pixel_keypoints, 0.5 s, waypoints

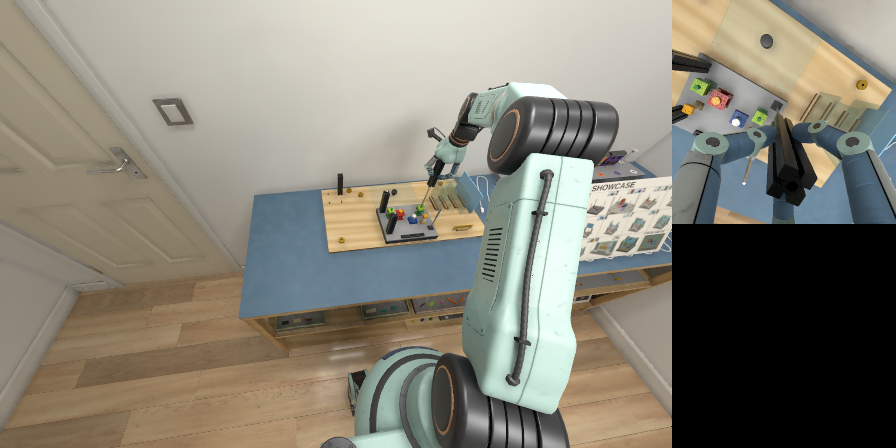R 364 -186 812, -3 44 90, 99 -11 9, 19, tips 0 -16 144, 16 8 145, -17 9 145. Base. Head -7 53. Camera 764, 0 -60 -80

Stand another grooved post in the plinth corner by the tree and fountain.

R614390513594426512601425510t500510495i482493491m520492489 B500500500
